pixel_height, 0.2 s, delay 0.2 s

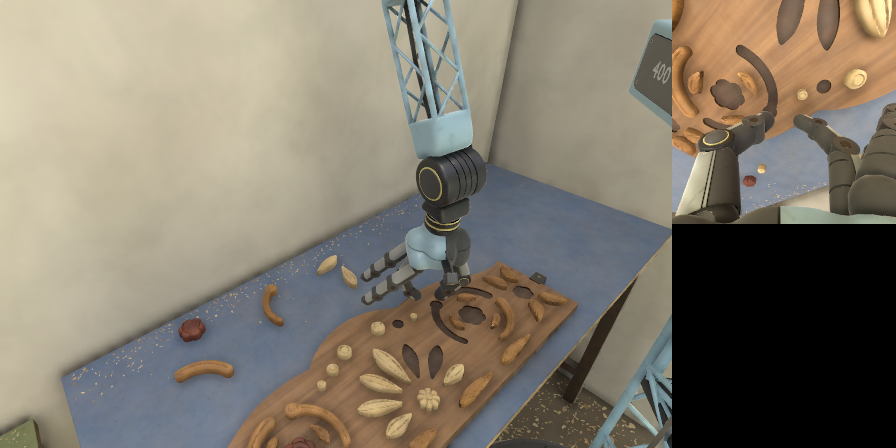R 166 580 596, -2 99 10, -100 -2 2, 25, tips 0 -25 176, 30 124 157, 0 23 178, -30 125 157. Base. Camera 661, -2 56 83, 100 4 0

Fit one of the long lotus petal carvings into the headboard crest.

R404280080498583501499t500500500i500499500m500499500r500500500 B500500500
